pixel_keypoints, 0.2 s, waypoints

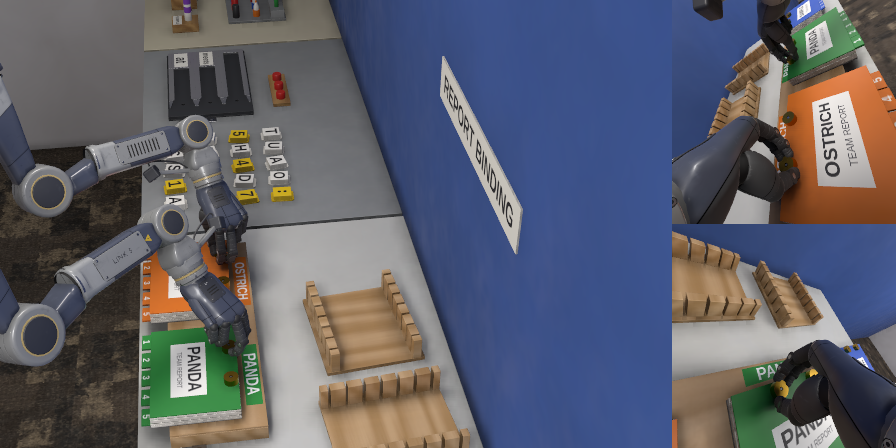R -187 205 1787, 1 82 58, 80 34 -50, 15, tips 9 32 123, 25 61 125, 6 63 126, -10 43 56, -22 42 51. L -225 58 1998, 0 81 58, -54 -49 69, 14, tips 21 -33 123, 24 -61 124, 8 -63 124, -10 -43 56, -22 -42 51. Base. Camera 2135, 0 -81 -58

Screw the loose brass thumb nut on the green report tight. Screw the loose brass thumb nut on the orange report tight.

R387593500390669500394678501t514526489i496486495m499483492r500500500l500500501 L381464501385536499385546503t495464481i497517493m498518491r500500500l500500500
